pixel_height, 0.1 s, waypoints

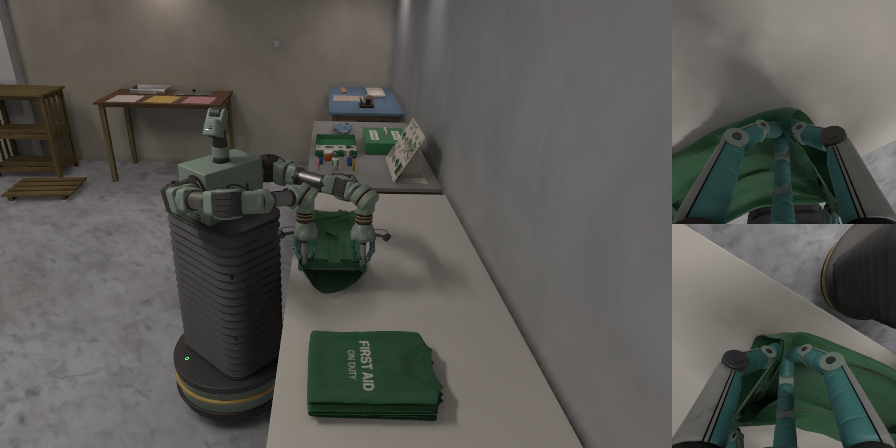R -88 876 1470, 0 99 -12, 1 12 99, 2, tips 0 -9 146, 5 7 145, -6 7 145. L 112 876 1465, 0 99 -12, 0 -12 -99, 3, tips 0 9 146, 6 -7 145, -6 -7 145. Base. Camera 983, 1 44 90, 100 -2 0

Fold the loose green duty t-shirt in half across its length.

R304256126502500501498t500515492i495493496m505493496 L362257127502500500497t500485491i495507496m505505497 B500500500
